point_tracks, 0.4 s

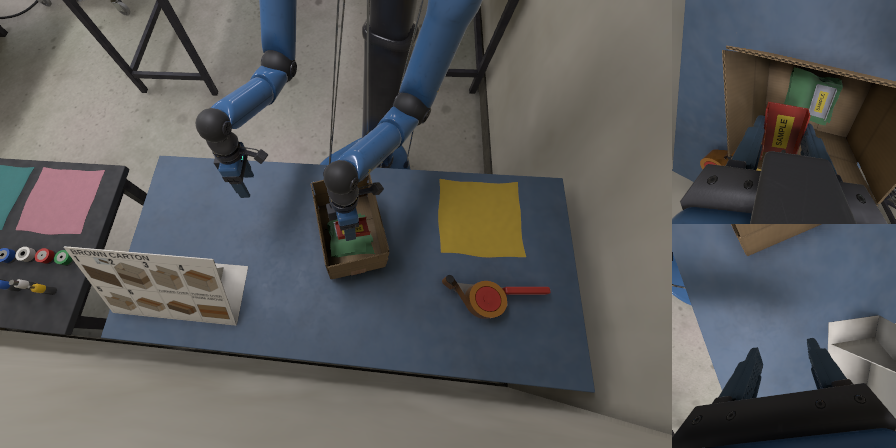R -257 -115 934, 9 48 87, -2 88 -48, 60. L 34 10 908, 11 50 86, -18 -84 51, 49. Base. Camera 1067, -6 -34 -94
0: (229.6, 154.9, 0.829)
1: (247.2, 171.6, 0.953)
2: (242.9, 194.5, 0.914)
10: (343.7, 202.6, 0.805)
11: (344.8, 216.2, 0.926)
12: (349.9, 237.2, 0.891)
base: (0.000, 0.000, 0.000)

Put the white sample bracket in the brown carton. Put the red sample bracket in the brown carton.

0: (228.8, 155.1, 0.830)
1: (246.7, 171.8, 0.954)
2: (242.3, 194.6, 0.915)
10: (340.0, 216.8, 0.855)
11: (343.9, 224.2, 0.977)
12: (348.4, 243.8, 0.950)
base: (0.000, 0.000, -0.001)
